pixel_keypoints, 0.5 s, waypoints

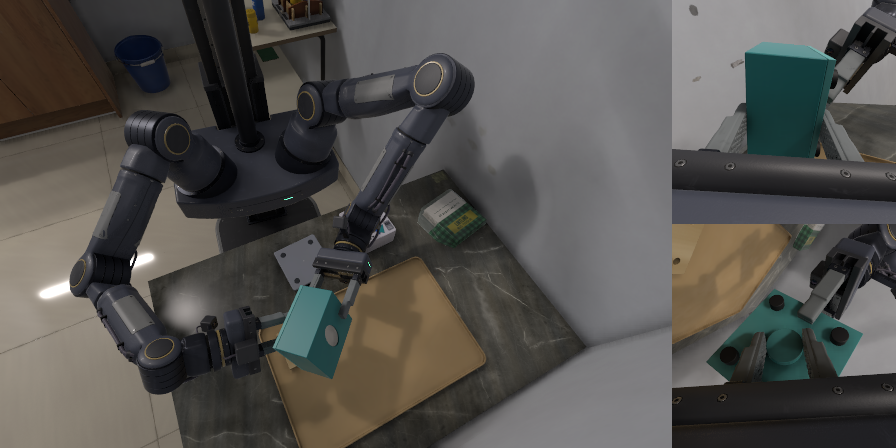R -82 198 636, 90 -14 42, -5 -97 -23, 36. L -19 161 642, -35 78 -52, -88 -7 48, 67. Base. Camera 818, 5 -51 -86

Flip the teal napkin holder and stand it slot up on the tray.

R388681500454679503450626496 L509546500473617495505628505 B500500500
